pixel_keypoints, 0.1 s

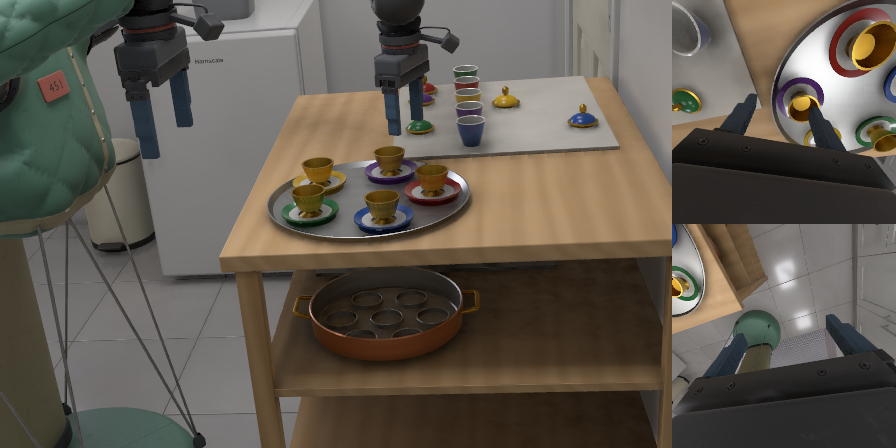R -209 -114 1192, 9 91 40, -19 41 -89, 110. L 119 -176 1632, 10 91 40, -51 39 -77, 72. Base. Camera 594, -9 -91 -40

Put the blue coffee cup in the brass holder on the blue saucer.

R317220500 L585232516577346516600322515 B500500500
